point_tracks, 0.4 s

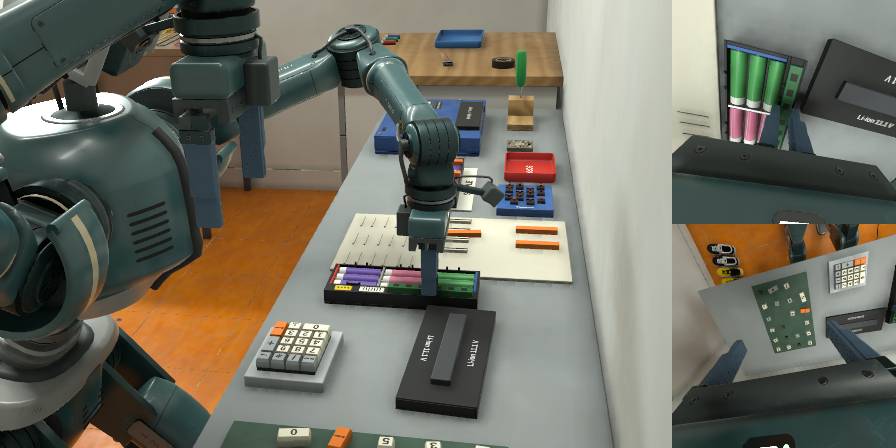R -90 -33 725, 4 92 39, 22 -39 89, 110. L 133 84 1168, 3 92 38, -21 38 -90, 13. Base. Camera 577, -4 -92 -39
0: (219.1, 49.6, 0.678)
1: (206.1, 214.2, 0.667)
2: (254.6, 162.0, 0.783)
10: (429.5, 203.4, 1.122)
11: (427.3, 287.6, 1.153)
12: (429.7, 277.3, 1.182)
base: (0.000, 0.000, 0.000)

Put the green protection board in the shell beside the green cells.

0: (219.0, 49.5, 0.678)
1: (206.0, 214.0, 0.667)
2: (254.5, 161.9, 0.784)
10: (429.4, 204.9, 1.123)
11: (427.9, 287.0, 1.159)
12: (429.4, 280.7, 1.177)
